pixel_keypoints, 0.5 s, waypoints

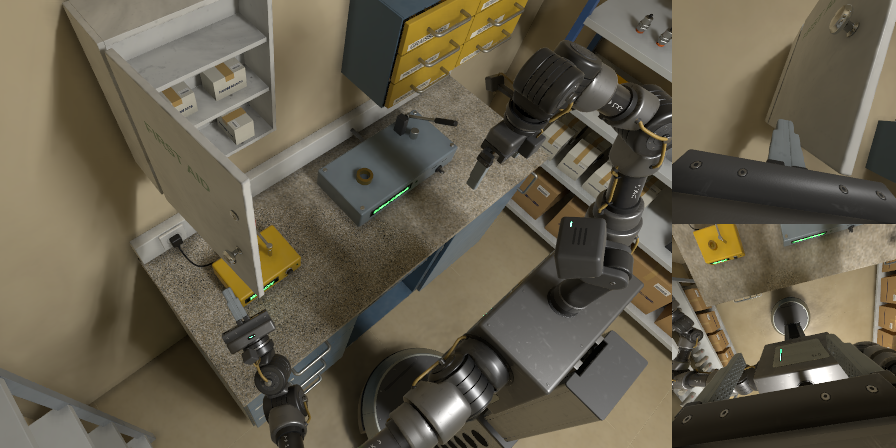R 295 -108 874, -8 49 86, 76 -53 38, 110. L -241 156 1049, -48 -88 -4, 86 -47 21, 0. Camera 1445, 9 -49 -87

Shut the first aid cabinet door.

R684345501 L447631517431556519423561520
